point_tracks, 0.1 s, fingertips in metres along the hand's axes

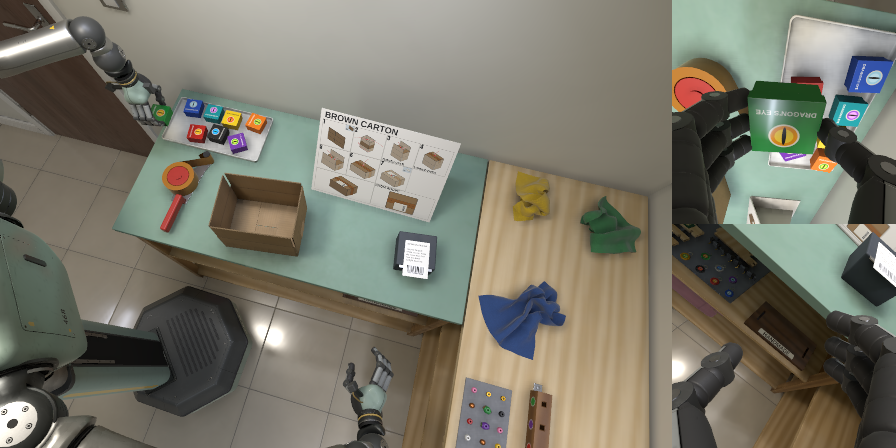R 81 384 1067, -1 -59 81, 82 -46 -33, 70, tips 0 -45 145, 23 43 147, 0 43 146, -23 43 147. L -569 -357 1232, 12 36 93, 19 -92 33, 52, tips 0 36 145, 23 -34 146, 0 -34 146, -23 -34 146. Base. Camera 1224, 0 -35 -94
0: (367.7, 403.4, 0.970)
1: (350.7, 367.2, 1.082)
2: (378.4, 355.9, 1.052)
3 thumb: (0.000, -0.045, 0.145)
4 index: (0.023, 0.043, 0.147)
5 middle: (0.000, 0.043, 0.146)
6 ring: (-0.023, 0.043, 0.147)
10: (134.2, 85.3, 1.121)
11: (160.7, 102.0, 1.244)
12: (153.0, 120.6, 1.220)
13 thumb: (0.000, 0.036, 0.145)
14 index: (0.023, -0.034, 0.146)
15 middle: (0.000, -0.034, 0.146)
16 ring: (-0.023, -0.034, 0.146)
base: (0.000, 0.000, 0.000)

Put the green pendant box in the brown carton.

0: (367.6, 403.5, 0.970)
1: (350.6, 367.2, 1.082)
2: (378.4, 355.9, 1.053)
4 index: (0.023, 0.042, 0.146)
10: (133.6, 86.0, 1.113)
11: (159.8, 104.7, 1.234)
12: (153.1, 119.6, 1.215)
13 thumb: (0.000, 0.027, 0.143)
14 index: (0.023, -0.029, 0.146)
15 middle: (0.000, -0.029, 0.146)
16 ring: (-0.023, -0.028, 0.146)
base: (0.000, 0.000, -0.001)
